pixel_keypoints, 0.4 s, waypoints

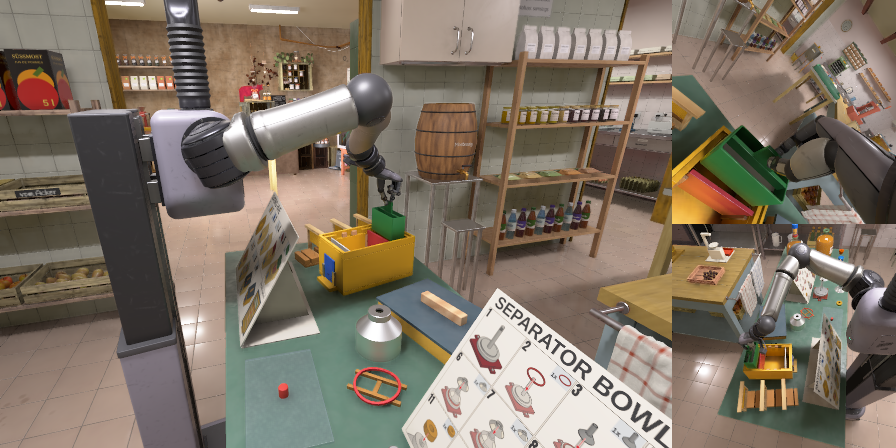R 157 -67 1041, 7 92 39, 91 -21 35, 0, tips 13 32 104, 14 46 105, 6 38 54, -9 36 48. Base. Camera 517, -1 -94 -34

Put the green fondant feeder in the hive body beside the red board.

R551411506549472506554469506t500507498i501494498m500500500r500500500 B500500500
